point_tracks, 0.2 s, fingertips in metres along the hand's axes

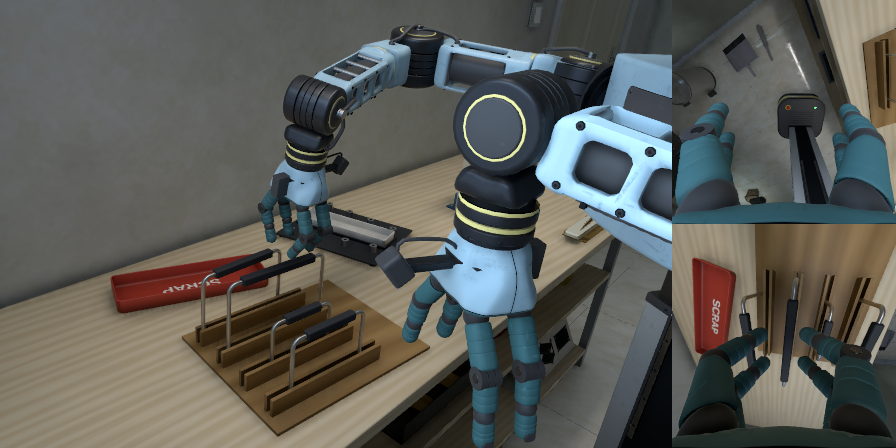R -69 24 869, -19 83 52, 71 48 -52, 32, tips 19 -24 131, 19 24 131, -19 24 131, -19 -24 131. L 109 127 484, -7 90 42, -30 -42 85, 112, tips 19 66 131, 19 -66 131, -19 -66 131, -19 66 131. Base. Camera 585, 8 -90 -42
0: (302.5, 169.8, 0.806)
1: (279.3, 230.0, 0.882)
2: (301.6, 246.6, 0.855)
3 thumb: (0.019, -0.024, 0.131)
4 index: (0.019, 0.024, 0.131)
5 middle: (-0.019, 0.024, 0.131)
6 ring: (-0.019, -0.024, 0.131)
10: (487.6, 247.6, 0.433)
11: (427.5, 326.4, 0.540)
12: (504.4, 426.6, 0.428)
13 thumb: (0.019, 0.066, 0.131)
14 index: (0.019, -0.066, 0.131)
15 middle: (-0.019, -0.066, 0.131)
16 ring: (-0.019, 0.066, 0.131)
base: (0.000, 0.000, 0.000)

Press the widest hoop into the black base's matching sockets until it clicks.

0: (292.1, 176.8, 0.794)
1: (270.7, 236.4, 0.872)
2: (290.9, 254.4, 0.843)
10: (487.9, 247.6, 0.433)
11: (427.7, 326.3, 0.540)
12: (504.5, 426.5, 0.428)
